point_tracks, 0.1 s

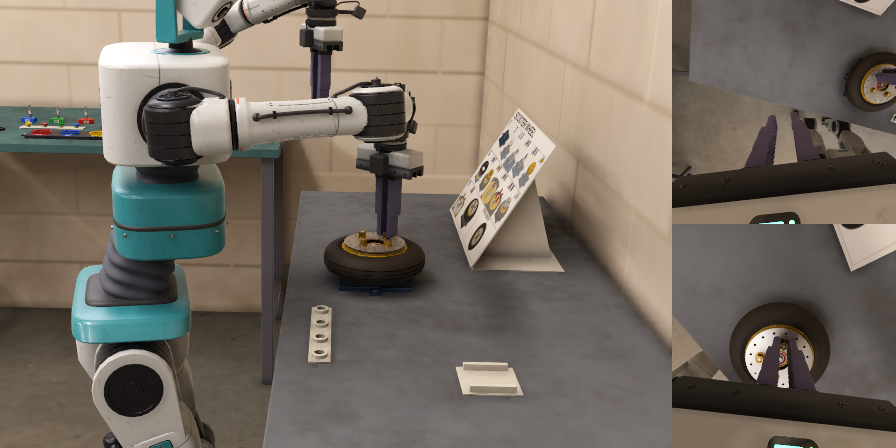R 101 11 1772, -2 95 31, 77 21 -60, 12. L -35 -267 1967, -3 95 30, 40 28 -87, 24. Base. Camera 1486, 2 -95 -30
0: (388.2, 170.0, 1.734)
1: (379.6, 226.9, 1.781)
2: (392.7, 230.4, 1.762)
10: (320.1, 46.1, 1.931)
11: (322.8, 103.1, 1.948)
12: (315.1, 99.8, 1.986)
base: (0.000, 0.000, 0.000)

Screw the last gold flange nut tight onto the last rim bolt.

0: (387.9, 170.6, 1.734)
1: (383.3, 227.9, 1.779)
2: (387.8, 231.0, 1.761)
10: (320.0, 45.8, 1.931)
11: (322.7, 102.8, 1.947)
12: (315.0, 99.5, 1.986)
